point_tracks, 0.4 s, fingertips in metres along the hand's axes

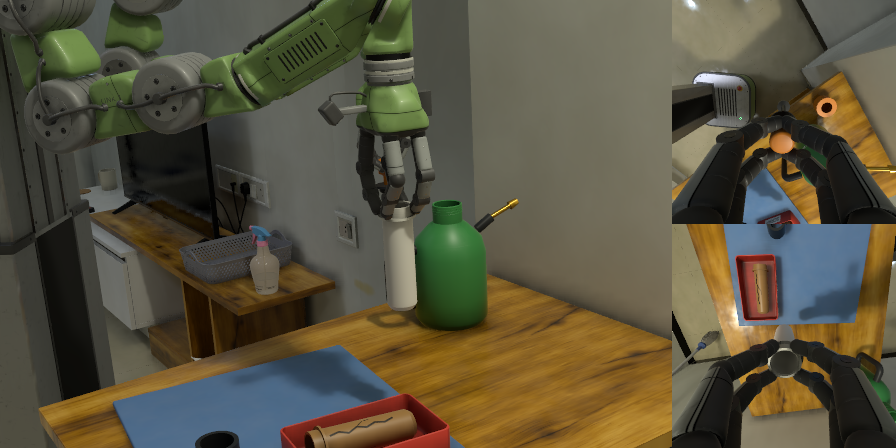R 74 -25 1116, 7 96 28, -41 -23 89, 11, tips 19 -12 146, 18 15 146, -18 17 146, -18 -16 146. L 90 -107 1596, 8 96 27, 99 -5 -12, 0, tips 19 2 146, 18 -7 146, -18 -7 144, -18 3 144. Base. Camera 580, -8 -96 -27
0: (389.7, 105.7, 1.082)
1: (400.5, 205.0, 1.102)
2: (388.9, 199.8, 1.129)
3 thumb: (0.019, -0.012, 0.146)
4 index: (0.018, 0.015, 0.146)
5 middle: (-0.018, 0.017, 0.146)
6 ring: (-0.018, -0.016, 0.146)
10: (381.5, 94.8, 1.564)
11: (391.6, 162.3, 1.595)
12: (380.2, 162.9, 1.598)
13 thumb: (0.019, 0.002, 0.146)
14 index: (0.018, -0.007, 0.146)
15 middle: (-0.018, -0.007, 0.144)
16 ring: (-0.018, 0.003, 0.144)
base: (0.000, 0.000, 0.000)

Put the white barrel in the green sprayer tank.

0: (428.4, 72.8, 1.150)
1: (436.6, 166.1, 1.175)
2: (429.0, 163.5, 1.193)
3 thumb: (0.018, 0.005, 0.138)
4 index: (0.018, -0.010, 0.134)
5 middle: (-0.018, -0.007, 0.135)
6 ring: (-0.018, 0.007, 0.134)
10: (381.4, 94.5, 1.564)
11: (391.4, 162.0, 1.595)
12: (380.1, 162.6, 1.598)
13 thumb: (0.018, -0.020, 0.131)
14 index: (0.018, 0.027, 0.123)
15 middle: (-0.018, 0.022, 0.125)
16 ring: (-0.018, -0.026, 0.124)
